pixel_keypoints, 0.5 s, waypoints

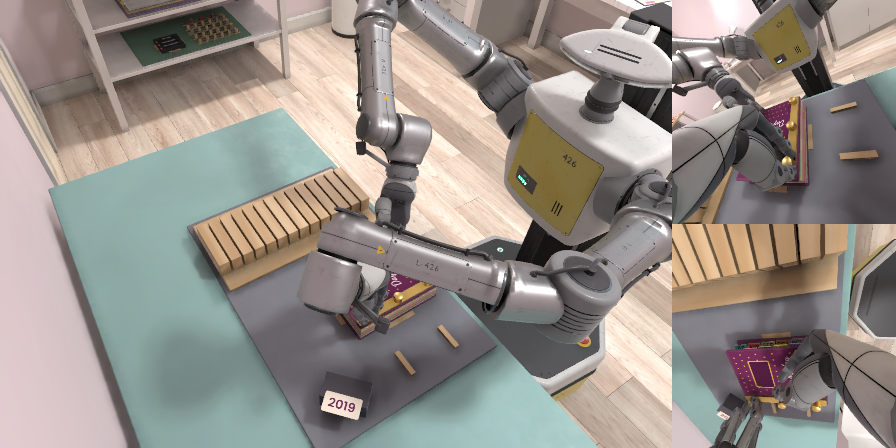R 84 52 985, -22 84 -50, 4 52 85, 0, tips 17 39 134, 17 63 135, 7 47 80, -11 43 71. L 58 156 912, -1 67 75, -52 64 -57, 9, tips 16 -34 134, 26 -58 136, 7 -60 135, -11 -46 60. Base. Camera 853, 1 -67 -75

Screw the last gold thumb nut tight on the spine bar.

R552464502542535499542544504t500500500i500500500m499503503r500500499 L535569500529640497533616503t500502500i500499500m500499500r500501500 B500501500
